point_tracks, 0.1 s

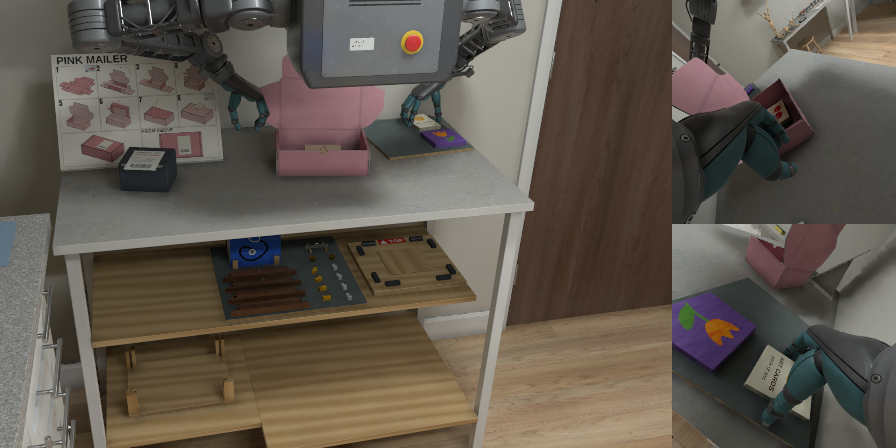R 270 -319 2327, -3 88 47, -91 17 -38, 93, tips 15 -7 125, 21 101 126, 4 101 125, -12 101 121. L -228 -255 1961, -4 88 48, -99 2 -11, 32, tips 15 -23 124, 21 -71 125, 4 -70 125, -13 -71 122. Base. Camera 1732, 4 -88 -47
0: (426.3, 81.3, 2.270)
1: (438.6, 117.0, 2.348)
2: (406.9, 121.4, 2.305)
3: (0.015, -0.007, 0.125)
4: (0.021, 0.101, 0.126)
5: (0.004, 0.101, 0.125)
6: (-0.012, 0.101, 0.121)
10: (245.9, 79.8, 1.903)
11: (236.7, 124.7, 1.958)
12: (257.0, 124.6, 1.964)
13: (0.015, -0.023, 0.124)
14: (0.021, -0.071, 0.125)
15: (0.004, -0.070, 0.125)
16: (-0.013, -0.071, 0.122)
base: (0.000, 0.000, 0.000)

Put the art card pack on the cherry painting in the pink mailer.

0: (426.3, 81.1, 2.270)
1: (438.1, 116.8, 2.348)
2: (407.4, 121.1, 2.306)
3: (0.015, -0.002, 0.125)
4: (0.021, 0.095, 0.126)
5: (0.004, 0.095, 0.125)
6: (-0.012, 0.095, 0.121)
10: (245.9, 79.9, 1.904)
11: (236.7, 124.8, 1.958)
12: (257.1, 124.6, 1.964)
16: (-0.013, -0.072, 0.122)
